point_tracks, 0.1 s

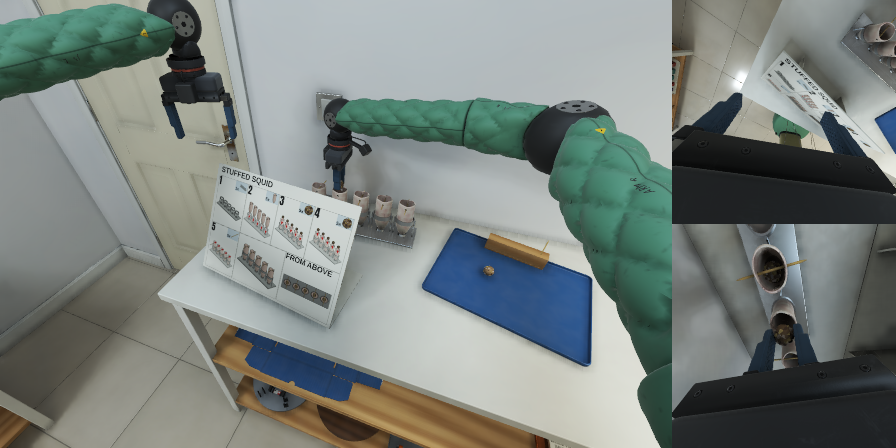R 10 -128 920, 0 77 63, -34 60 -73, 26. L -296 -209 673, 0 77 63, 100 0 0, 110. Base. Camera 641, 0 -77 -63
0: (338.6, 145.8, 0.844)
1: (340.6, 178.3, 0.937)
2: (335.6, 185.7, 0.903)
10: (189.1, 73.9, 0.597)
11: (234.0, 131.6, 0.673)
12: (176.9, 131.4, 0.672)
base: (0.000, 0.000, 0.000)

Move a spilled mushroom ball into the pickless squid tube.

0: (338.6, 148.0, 0.847)
1: (340.6, 180.3, 0.940)
2: (335.8, 187.5, 0.907)
10: (188.9, 74.1, 0.597)
11: (233.8, 131.7, 0.673)
12: (176.7, 131.5, 0.673)
